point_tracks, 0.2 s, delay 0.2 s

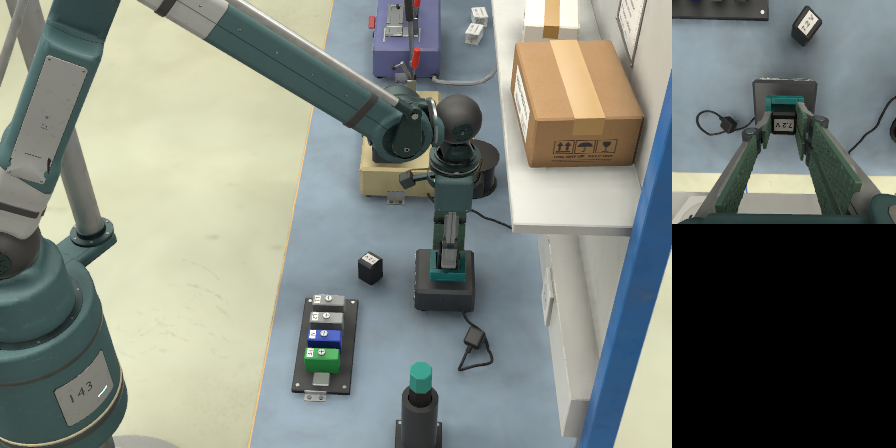R 218 48 1703, 4 75 66, 9 -66 74, 39. Camera 1296, -4 -75 -66
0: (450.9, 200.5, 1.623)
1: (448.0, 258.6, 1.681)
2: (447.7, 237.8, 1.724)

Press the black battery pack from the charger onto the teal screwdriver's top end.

0: (451.5, 192.2, 1.609)
1: (448.4, 244.1, 1.681)
2: (448.3, 237.0, 1.696)
